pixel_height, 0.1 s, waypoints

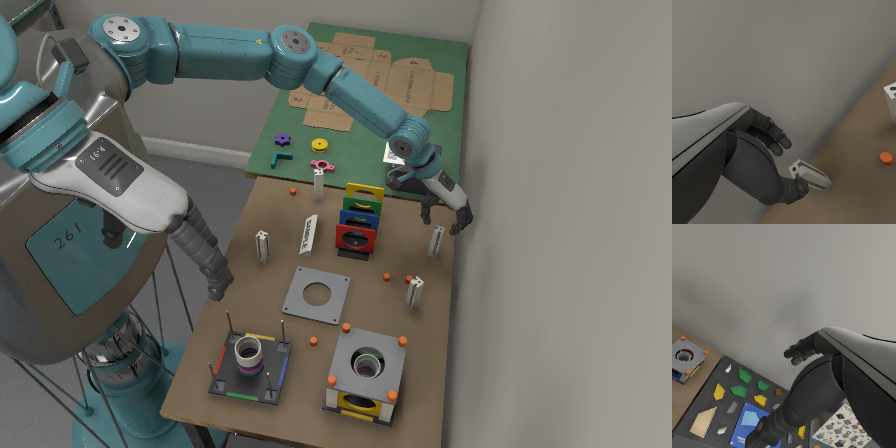R -146 405 298, 0 100 0, 92 0 -38, 96, tips 15 -12 123, 21 106 124, 4 106 125. L 256 885 757, 0 100 0, -92 0 40, 43, tips 15 -17 124, 21 -76 125, 4 -76 125. Base. Camera 997, 2 76 65, 100 -3 0

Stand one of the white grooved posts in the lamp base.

R164258592500500500500 L441223110500498500501t500500500i500500500m500500500 B500500500
